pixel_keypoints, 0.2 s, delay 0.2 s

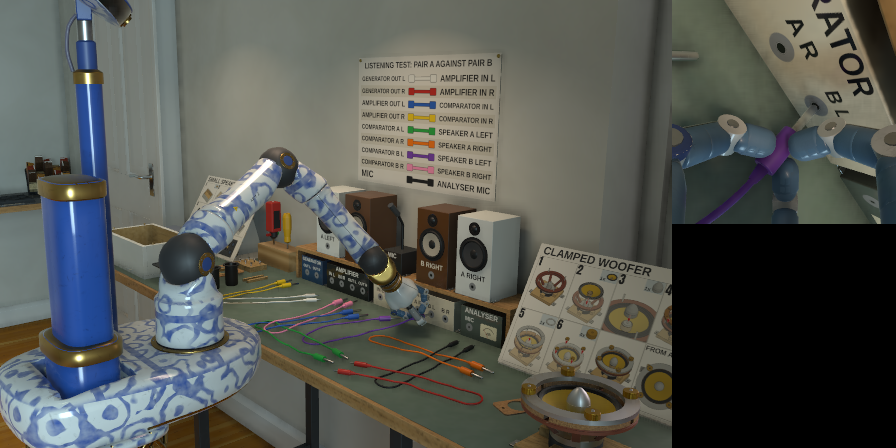R 224 246 1856, 54 63 56, 82 -24 -52, 12, tips 0 -15 132, 10 6 131, -13 8 133. Base. Camera 642, 0 -98 -20

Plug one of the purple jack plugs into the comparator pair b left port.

R564596503581635501589634504t500504497i499499499m503495497 B500500500
